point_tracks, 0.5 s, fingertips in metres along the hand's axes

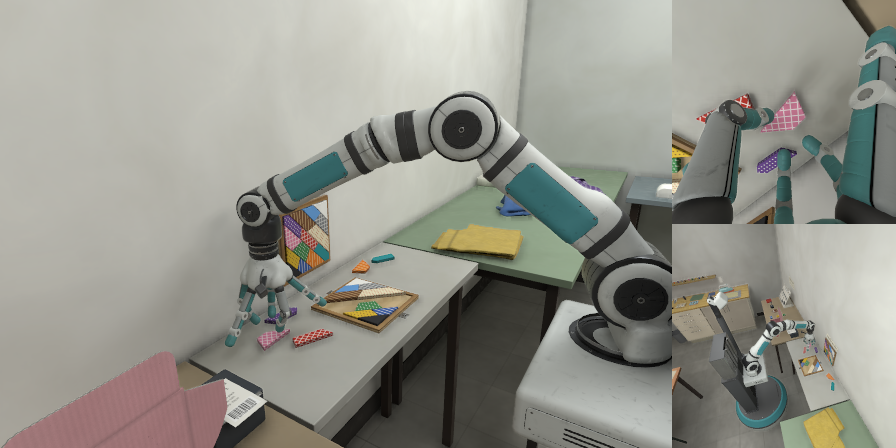R -139 203 954, 4 95 32, -64 -22 73, 49, tips 0 -33 146, 112 -36 130, 19 26 146, -19 26 146, -112 -36 130. Base. Camera 542, -4 -95 -32
0: (264.6, 266.9, 0.916)
1: (278.7, 324.8, 0.929)
2: (261.4, 312.5, 0.980)
3 thumb: (0.000, -0.033, 0.146)
4 index: (0.112, -0.036, 0.130)
5 middle: (0.019, 0.026, 0.146)
6 ring: (-0.019, 0.026, 0.146)
7 little: (-0.112, -0.036, 0.130)
base: (0.000, 0.000, 0.000)

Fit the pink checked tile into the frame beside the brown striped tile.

0: (261.2, 271.6, 0.909)
1: (274.9, 330.0, 0.922)
2: (257.6, 317.2, 0.972)
4 index: (0.112, -0.036, 0.129)
7 little: (-0.113, -0.036, 0.129)
